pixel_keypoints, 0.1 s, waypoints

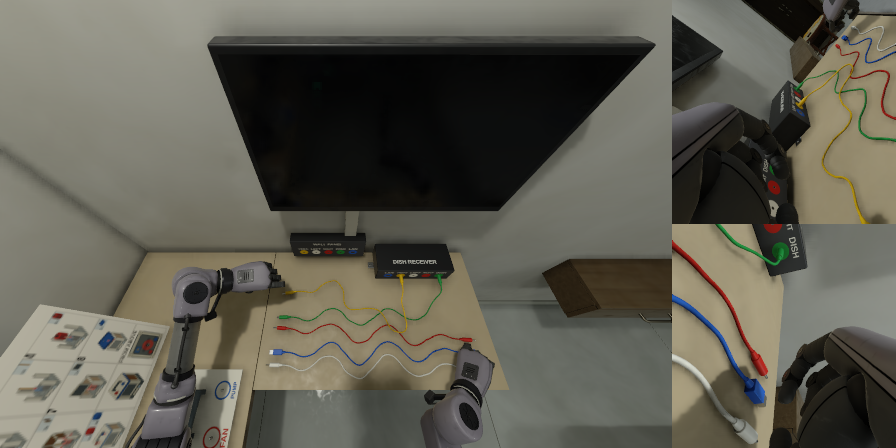R 404 412 648, 67 44 60, 23 -89 39, 10, tips 15 29 109, 22 64 109, 5 43 74, -11 40 66, -27 38 60. L -190 183 685, 27 27 93, -95 24 20, 10, tips 16 -29 108, 22 -64 109, 5 -43 74, -11 -40 66, -27 -38 59. Base. Head 0 55. Camera 809, 0 -57 -82

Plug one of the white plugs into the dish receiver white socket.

R620711530634725524634703529t500499500i500500500m500500499r500500499l500500499 L413585500434588499441586501t500500500i500500500m500500500r500500500l500500500 B500500500 E496501
